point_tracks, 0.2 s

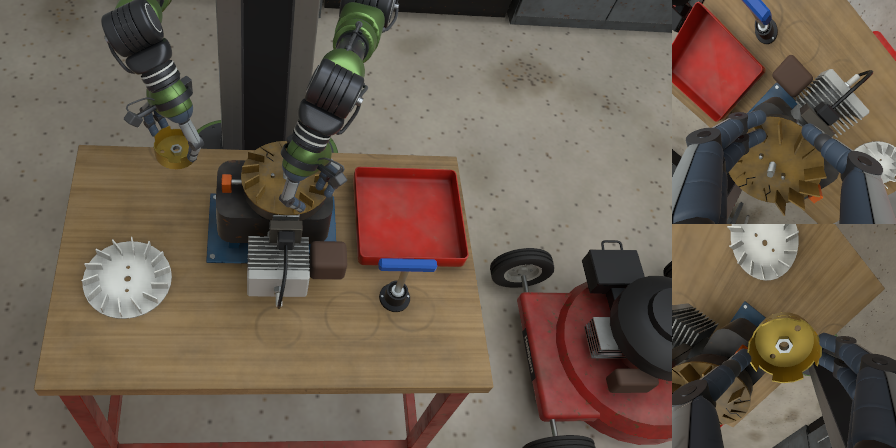R -293 -152 1317, -10 53 85, -74 -61 29, 71, tips 0 -44 145, 12 44 146, -12 44 146. L -43 -50 1296, 6 54 84, -74 58 -32, 39, tips 0 28 145, 12 -28 147, -12 -27 147. Base. Camera 1319, 10 -53 -84
0: (168.1, 95.2, 1.215)
1: (191.4, 154.1, 1.303)
2: (157.7, 125.5, 1.330)
3: (0.000, -0.044, 0.145)
4: (0.012, 0.044, 0.146)
5: (-0.012, 0.044, 0.146)
10: (305.2, 153.6, 1.195)
11: (298.8, 204.3, 1.286)
12: (323.5, 185.6, 1.305)
13: (0.000, 0.028, 0.145)
14: (0.012, -0.028, 0.147)
15: (-0.012, -0.027, 0.147)
base: (0.000, 0.000, 0.000)

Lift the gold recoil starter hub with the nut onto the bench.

0: (149.6, 111.5, 1.257)
1: (170.2, 165.2, 1.347)
2: (143.2, 141.6, 1.369)
3: (0.000, -0.013, 0.138)
4: (0.012, 0.017, 0.142)
5: (-0.012, 0.018, 0.142)
10: (293.1, 156.8, 1.193)
11: (286.0, 201.7, 1.293)
12: (309.4, 180.3, 1.311)
13: (0.000, 0.029, 0.145)
15: (-0.012, -0.028, 0.147)
